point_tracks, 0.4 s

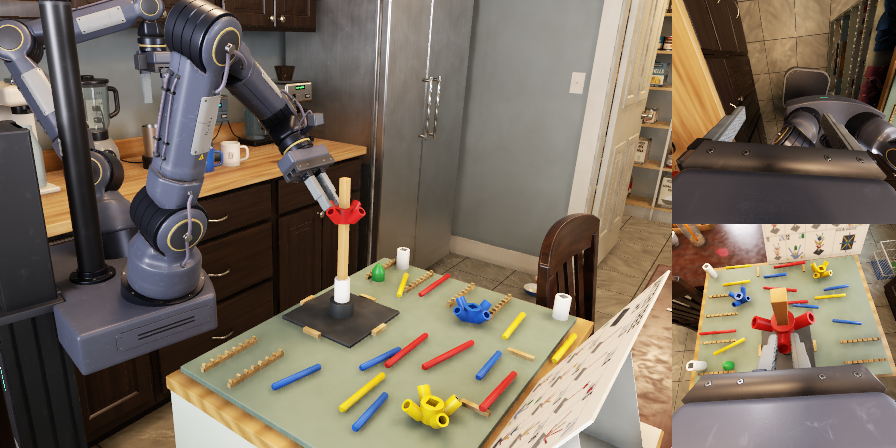R -12 -43 1088, 51 85 -15, -63 25 -74, 19. L -455 -314 1378, -2 94 33, 65 27 -71, 110. Base. Camera 580, 2 -94 -33
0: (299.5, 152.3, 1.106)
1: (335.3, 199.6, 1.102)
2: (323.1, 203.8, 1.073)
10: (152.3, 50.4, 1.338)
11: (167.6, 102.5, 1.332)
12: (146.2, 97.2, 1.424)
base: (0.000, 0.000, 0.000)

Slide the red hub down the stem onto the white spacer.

0: (299.6, 195.1, 1.135)
1: (331.6, 242.5, 1.125)
2: (325.4, 245.2, 1.110)
